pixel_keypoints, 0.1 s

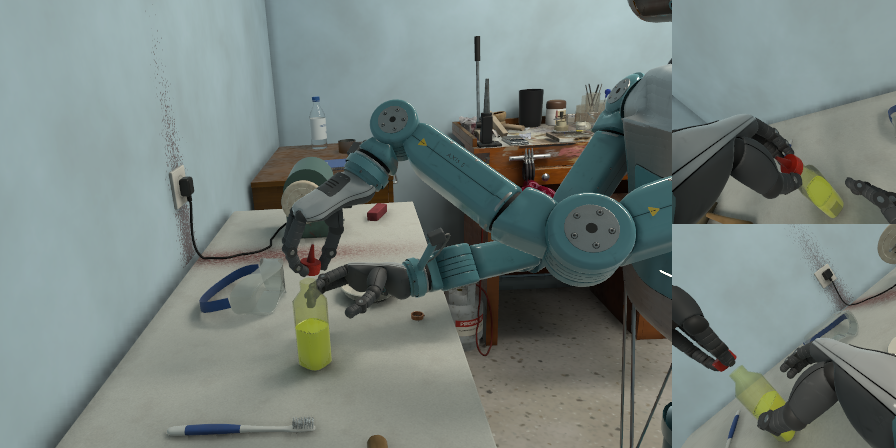R -6 122 833, -63 42 -65, -76 -19 62, 65, tips 15 7 125, 21 87 126, 4 87 125. L -36 55 768, -14 93 34, 81 -9 57, 22, tips 15 -27 124, 24 -65 125, 6 -63 125. Camera 453, -7 -95 -31

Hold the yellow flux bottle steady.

R539562498516631496473606500t500500500i500500500m500500500 L484437500481555494465559505t501491498i499505498m500505498
